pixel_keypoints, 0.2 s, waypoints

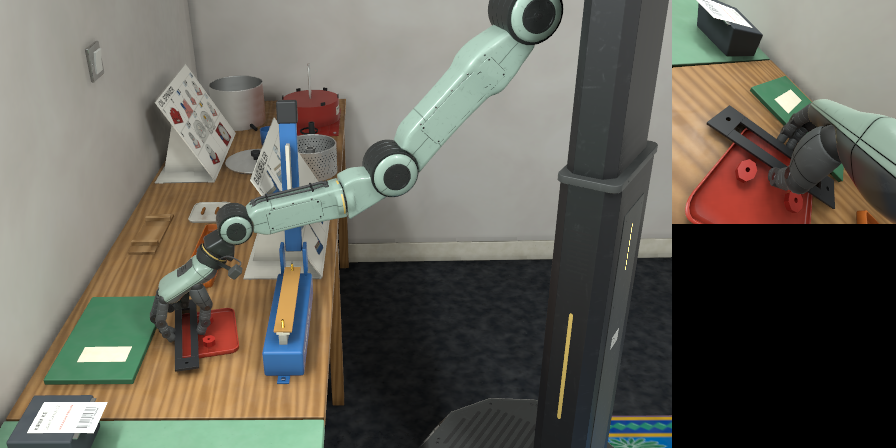R -322 226 1580, 1 89 45, -98 11 -19, 43, tips 20 24 148, 30 86 150, 8 86 150, -13 48 75. Base. Camera 941, -4 -89 -46

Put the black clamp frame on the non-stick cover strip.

R343578497360648496337652497t502519496i499491498m500491497r500500498
